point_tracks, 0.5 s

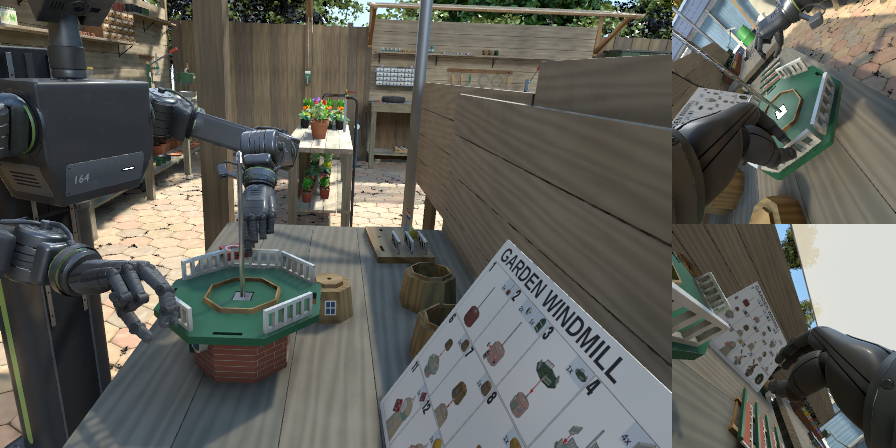R -216 121 557, 56 80 -24, 75 -61 -26, 23, tips 13 22 104, 20 57 106, 6 57 106, -8 34 56, -18 33 50. L -157 45 860, -1 97 25, -4 -25 97, 0, tips 13 -32 105, 14 -49 105, 5 -38 52, -9 -36 47, -18 -35 43. Base. Camera 462, 4 -95 -31
0: (110.8, 243.5, 0.586)
1: (143.3, 334.0, 0.563)
2: (166.6, 314.4, 0.552)
3: (0.013, 0.022, 0.104)
4: (0.020, 0.057, 0.106)
5: (0.006, 0.057, 0.106)
6: (-0.008, 0.034, 0.056)
7: (-0.018, 0.033, 0.050)
10: (247.8, 183.3, 0.830)
11: (250.8, 246.0, 0.870)
12: (249.2, 249.3, 0.850)
13: (0.013, -0.032, 0.105)
14: (0.014, -0.049, 0.105)
15: (0.005, -0.038, 0.052)
16: (-0.009, -0.036, 0.047)
17: (-0.018, -0.035, 0.043)
base: (0.000, 0.000, 0.000)

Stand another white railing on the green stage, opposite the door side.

0: (110.9, 243.6, 0.586)
1: (143.2, 334.2, 0.563)
2: (166.8, 314.4, 0.552)
7: (-0.018, 0.033, 0.049)
10: (247.8, 183.3, 0.830)
11: (251.0, 245.5, 0.873)
12: (249.0, 249.9, 0.847)
13: (0.013, -0.026, 0.105)
14: (0.013, -0.053, 0.105)
15: (0.005, -0.035, 0.058)
16: (-0.009, -0.034, 0.052)
17: (-0.018, -0.033, 0.047)
